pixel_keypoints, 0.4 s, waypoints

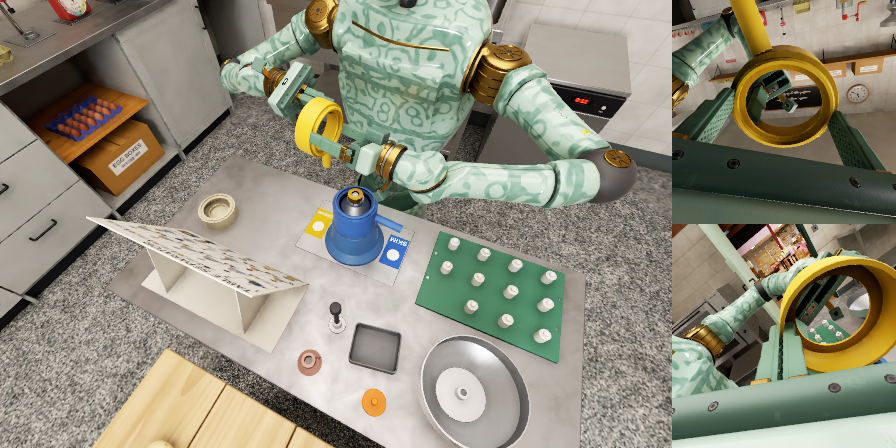R -16 -247 639, 81 46 -36, -53 84 -11, 2. L -8 -180 618, -81 -47 35, -55 39 -74, 99. Base. Camera 758, -4 -57 -82

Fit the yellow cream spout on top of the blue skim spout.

R448296501498308504485337498 L546399499480372507509359495 B500501499
